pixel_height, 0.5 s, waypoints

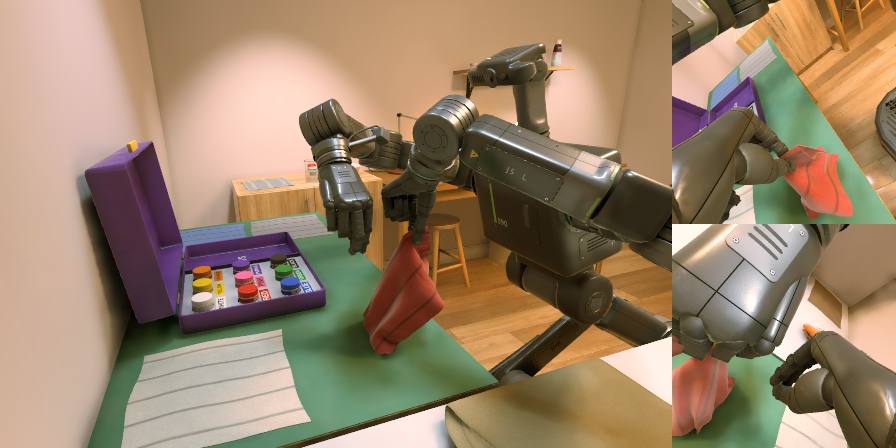R 24 242 625, 0 100 -1, 30 -1 -95, 0, tips 15 41 124, 23 49 125, 6 50 125, -10 41 60, -21 40 55. L 129 242 662, 0 100 2, 31 2 -95, 0, tips 15 -42 126, 16 -55 127, 7 -45 62, -10 -43 56, -22 -42 51. Base. Camera 440, -1 31 95, 100 4 0

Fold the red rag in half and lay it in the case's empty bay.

R355245197500500500501t501504499i500498499m500498499r500500500l500500500 L408235198500500500501t502476490i505526488m500500501r500500500l501501501 B490500500
